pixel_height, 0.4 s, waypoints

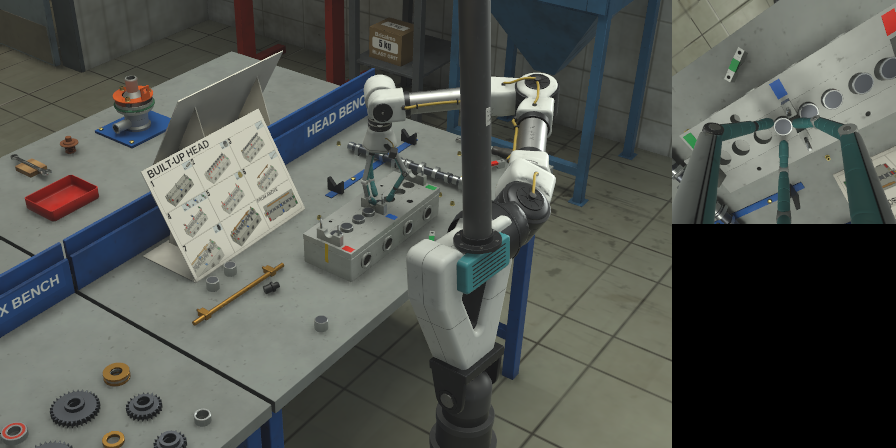R 91 1277 2090, 0 100 0, -99 0 15, 33, tips 0 -25 199, 19 10 199, -20 11 200. Base. Camera 1388, -1 54 84, 100 2 0

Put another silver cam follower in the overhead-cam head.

R378192125500500500504t500500500i504503501m498501500 B500500500
